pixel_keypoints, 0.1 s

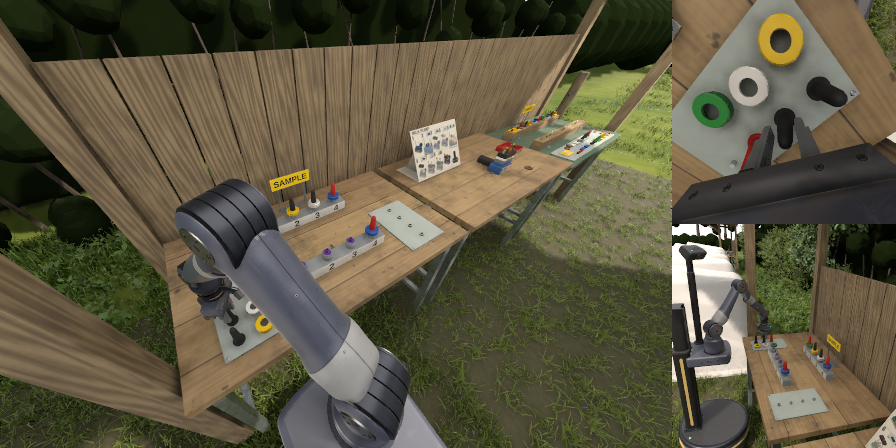R -333 276 695, 1 74 67, 13 66 -74, 32. Base. Camera 1578, 0 -74 -67

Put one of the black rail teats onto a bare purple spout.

R379601504394620503390644504 B500500500
